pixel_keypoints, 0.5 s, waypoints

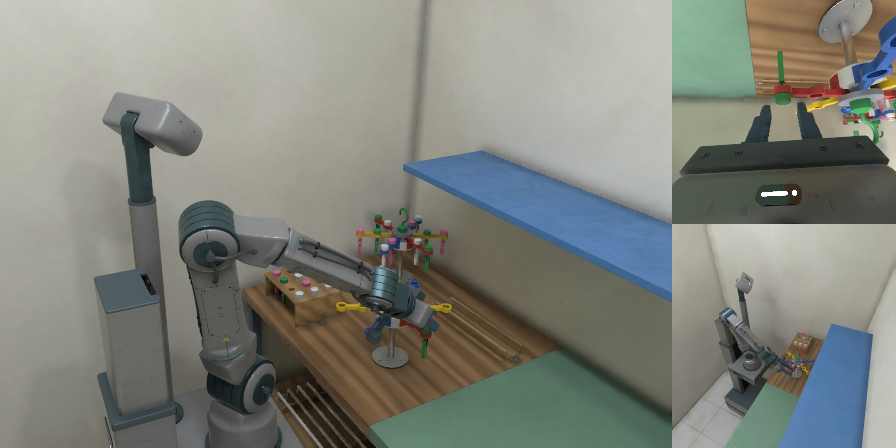R 197 214 1408, 51 41 76, -71 -30 64, 35. Base. Camera 934, 3 -91 -40

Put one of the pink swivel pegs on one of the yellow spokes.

R550540512580587509561573509 B500500500
